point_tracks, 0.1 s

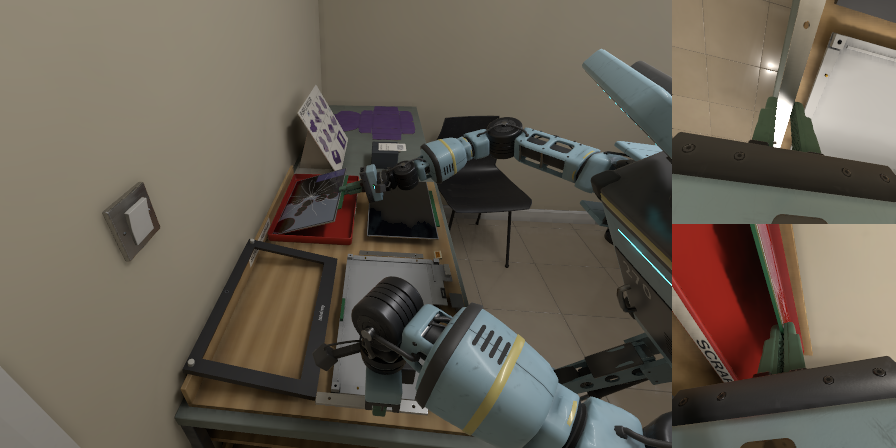R 24 -110 1144, -94 20 28, -32 -80 -51, 3. L 70 283 556, 2 82 57, 10 -57 82, 18. Base. Camera 656, -2 -82 -57
0: (377.8, 181.1, 1.110)
1: (343.5, 192.6, 1.149)
2: (341.3, 186.7, 1.138)
10: (382.7, 353.9, 0.488)
11: (378.3, 388.2, 0.572)
12: (378.3, 411.3, 0.541)
base: (0.000, 0.000, 0.000)

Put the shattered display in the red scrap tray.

0: (375.1, 181.5, 1.108)
1: (342.0, 195.1, 1.154)
2: (338.1, 185.4, 1.135)
10: (382.8, 354.1, 0.488)
11: (378.4, 390.8, 0.568)
12: (378.4, 408.6, 0.544)
